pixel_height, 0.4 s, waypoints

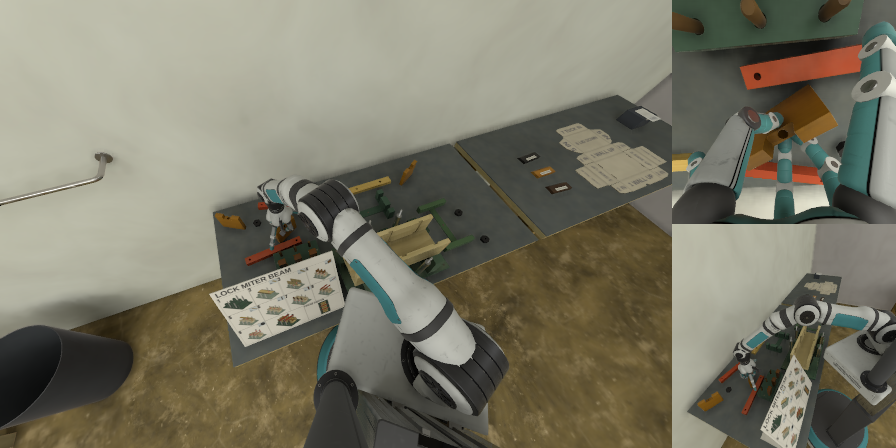R -226 878 497, 1 100 0, -79 1 61, 13, tips 0 -15 146, 109 -35 133, 7 12 146, -7 12 146, -110 -36 132. Base. Camera 949, 0 86 50, 100 0 0

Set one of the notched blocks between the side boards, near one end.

R283221117500497501496t500530478i491503507m486476482r512479483l510503508
